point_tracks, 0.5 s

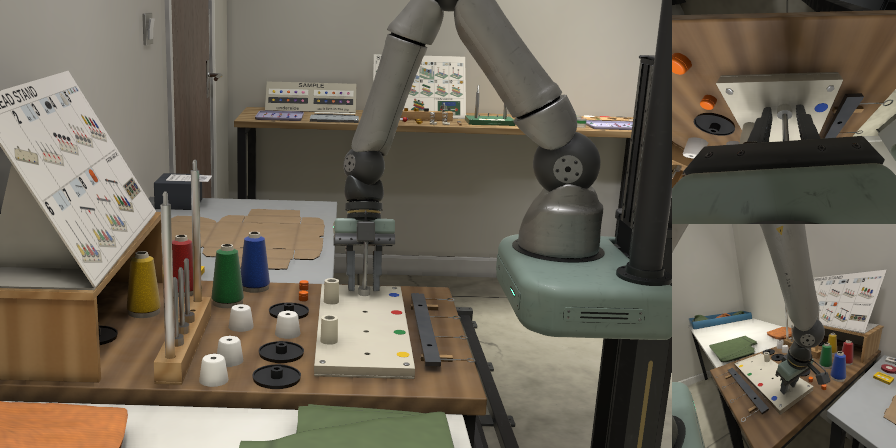R 51 112 1541, -1 100 -10, 100 1 6, 34. Camera 1353, 2 -96 -27
0: (363.0, 219.1, 1.553)
1: (348.1, 283.7, 1.539)
2: (377.5, 283.9, 1.543)

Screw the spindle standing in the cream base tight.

0: (362.8, 219.6, 1.553)
1: (353.9, 284.2, 1.540)
2: (371.6, 284.3, 1.542)
